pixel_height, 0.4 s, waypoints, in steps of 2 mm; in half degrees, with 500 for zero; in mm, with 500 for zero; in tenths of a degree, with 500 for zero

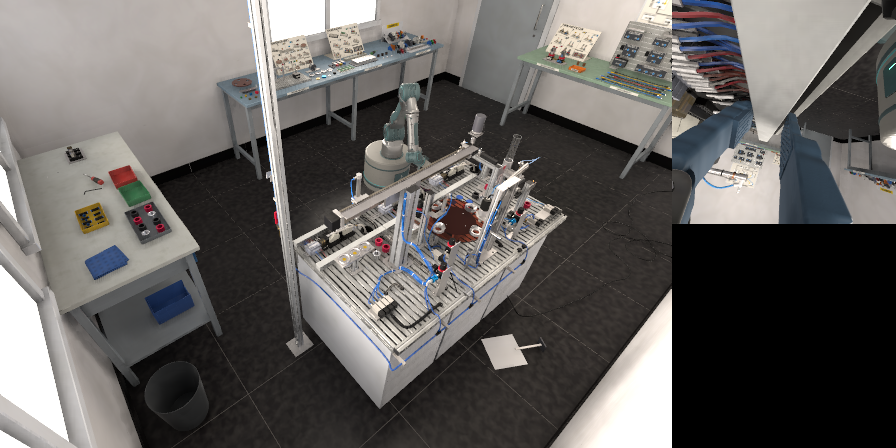R 624 1405 2055, 61 64 47, -62 2 79, 37. Base. Camera 2240, 0 68 73, 100 0 0

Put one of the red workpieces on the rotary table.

R429167415501500501497 B500500500
